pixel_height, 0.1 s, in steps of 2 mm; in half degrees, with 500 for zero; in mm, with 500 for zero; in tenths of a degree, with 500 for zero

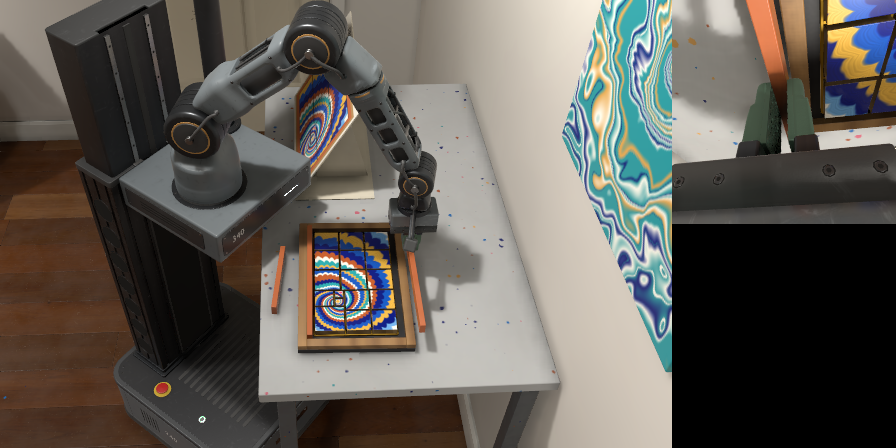R 172 1106 1036, 1 100 0, -100 1 -5, 10. Base. Camera 2007, 1 71 70, 100 -1 0

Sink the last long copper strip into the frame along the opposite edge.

R395238448499502501490
